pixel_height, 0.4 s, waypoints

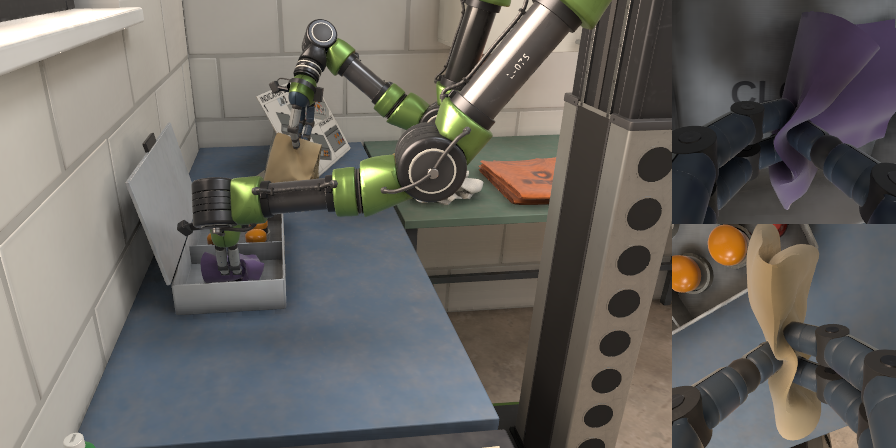R -93 363 1292, -14 99 -1, 31 5 95, 0, tips 0 -9 145, 12 8 146, -12 7 147. L -209 526 982, -3 94 33, -8 -33 94, 0, tips 0 10 145, 12 -2 146, -12 -3 146. Base. Camera 594, 0 41 91, 100 1 0

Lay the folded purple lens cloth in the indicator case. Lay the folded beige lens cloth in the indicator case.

R297140230t500527484i500479489m500479488 L231265069497499500500t500490494i500504495m500504496 B500500500
